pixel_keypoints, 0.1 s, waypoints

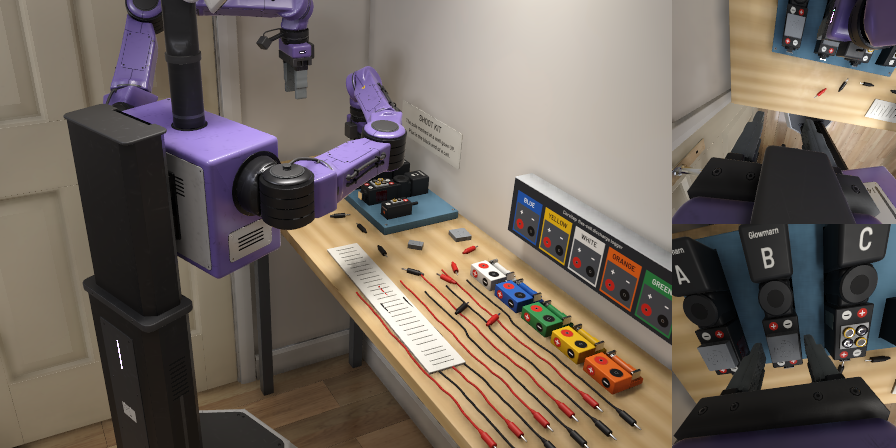R 68 -160 1843, -1 88 48, 46 43 -78, 55. L -101 -335 1767, -1 88 48, 44 44 -79, 55. Base. Camera 823, 1 -88 -48

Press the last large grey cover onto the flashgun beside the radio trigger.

R534335485521397479546406491 L458228501465306501453293501 B500500500
